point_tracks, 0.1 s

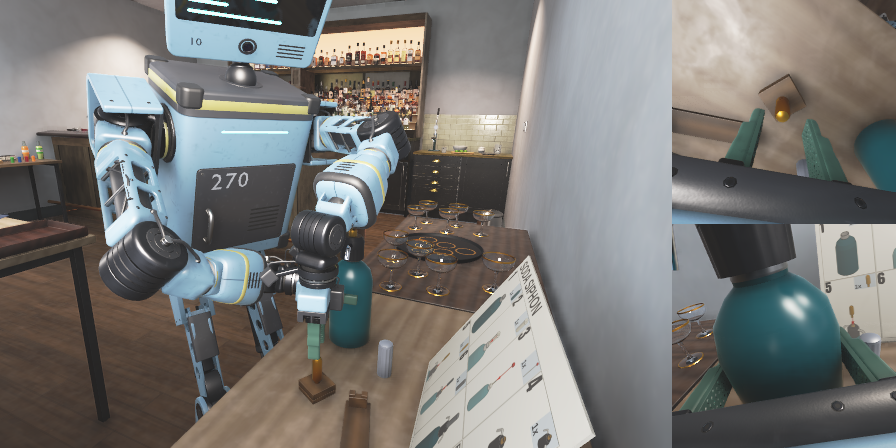R 40 146 823, 99 12 -10, -13 26 -96, 93. L -35 215 658, -3 96 26, 12 -26 96, 40. Base. Camera 480, 2 -97 -26
0: (300.5, 280.5, 0.835)
1: (354.7, 277.8, 0.878)
2: (350.5, 299.6, 0.769)
10: (316.7, 281.2, 0.627)
11: (318.2, 333.6, 0.687)
12: (312.4, 352.8, 0.630)
base: (0.000, 0.000, 0.000)

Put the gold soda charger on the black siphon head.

0: (300.2, 280.7, 0.835)
1: (354.3, 278.8, 0.872)
2: (350.3, 298.8, 0.773)
10: (316.6, 284.3, 0.627)
11: (318.5, 336.1, 0.688)
12: (312.7, 355.7, 0.630)
